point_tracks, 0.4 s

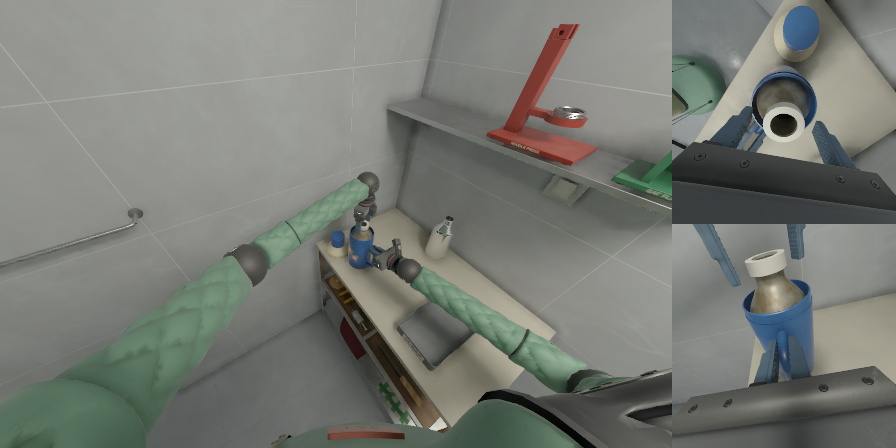R 160 109 975, -50 -29 82, 85 -37 39, 15. L 118 3 970, 1 73 68, 52 -59 62, 84. Base. Camera 914, 0 -73 -68
0: (391.3, 259.7, 0.877)
1: (368.7, 249.7, 0.968)
2: (374.9, 246.5, 0.982)
10: (364.5, 201.7, 0.888)
11: (367.5, 216.9, 1.002)
12: (356.8, 231.0, 0.938)
base: (0.000, 0.000, 0.000)

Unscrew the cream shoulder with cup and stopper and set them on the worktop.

0: (391.2, 260.0, 0.877)
1: (365.0, 252.0, 0.961)
2: (378.4, 245.0, 0.990)
10: (364.7, 201.4, 0.889)
11: (365.9, 219.1, 0.991)
12: (359.0, 228.0, 0.950)
base: (0.000, 0.000, 0.001)
